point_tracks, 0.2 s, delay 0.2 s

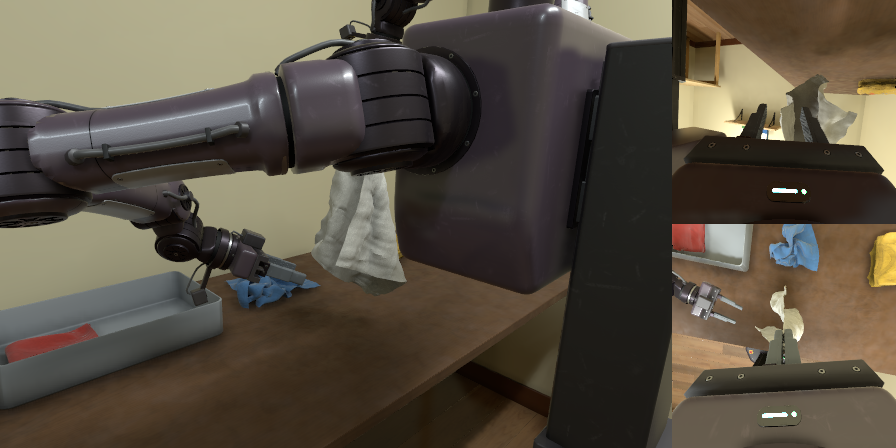R 55 -209 866, -24 90 36, 52 -20 83, 2. L -78 88 797, 83 33 45, -39 -22 89, 48. Base. Camera 1271, 2 -97 -25
0: (379.6, 54.0, 0.822)
1: (360.1, 117.2, 0.857)
2: (365.3, 117.2, 0.875)
10: (230.1, 251.8, 0.743)
11: (286.4, 265.8, 0.828)
12: (298.0, 278.0, 0.767)
base: (0.000, 0.000, 0.000)

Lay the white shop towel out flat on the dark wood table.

0: (379.8, 54.1, 0.822)
1: (360.4, 117.2, 0.858)
2: (365.1, 117.2, 0.874)
10: (246.0, 251.0, 0.765)
11: (303.4, 261.4, 0.842)
12: (313.4, 273.6, 0.780)
